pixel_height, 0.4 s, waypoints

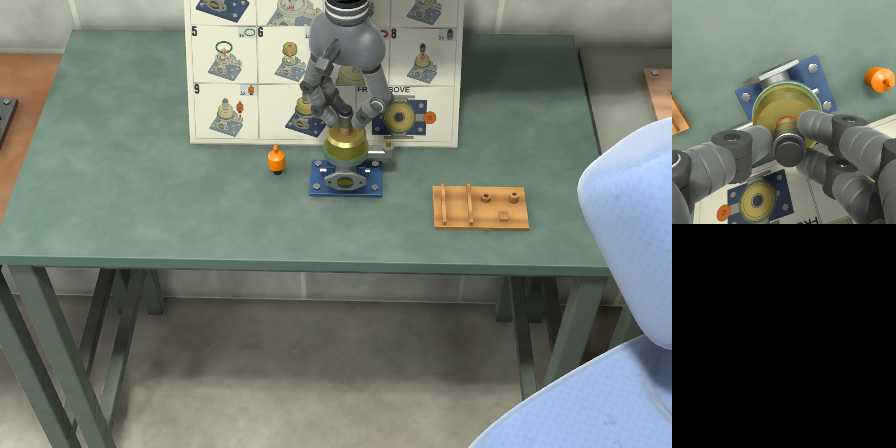R 4 925 1039, 0 100 0, -88 0 48, 16, tips 0 -20 176, 15 19 178, -15 19 178. Base. Camera 1070, -1 75 66, 100 1 0

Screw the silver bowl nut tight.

R348111144500412500513t500494500i500506500m500507500 B500500500
